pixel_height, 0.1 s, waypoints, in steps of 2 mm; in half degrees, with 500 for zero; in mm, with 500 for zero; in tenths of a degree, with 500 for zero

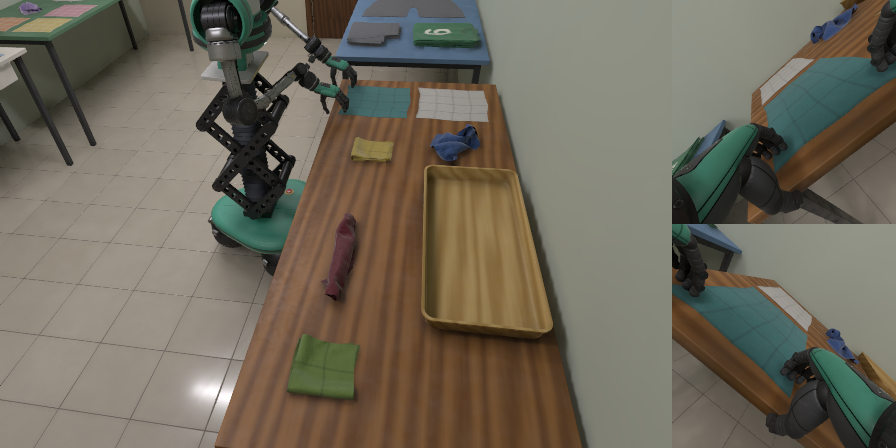R -29 888 1733, 21 98 0, 98 -21 -3, 58, tips 15 10 124, 21 83 125, 4 83 125, -13 84 122, -28 86 109. L 9 890 1960, 20 98 -5, -95 21 24, 62, tips 15 -8 124, 21 -85 125, 4 -86 125, -13 -86 122, -28 -89 109. Base. Camera 1680, -2 66 75, 100 3 0

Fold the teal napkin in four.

R335109394500498500501t500501500i500500500m500500500r500501500l500500500 L343085393501502501499t500500500i500500500m500500500l500500500 B500500500
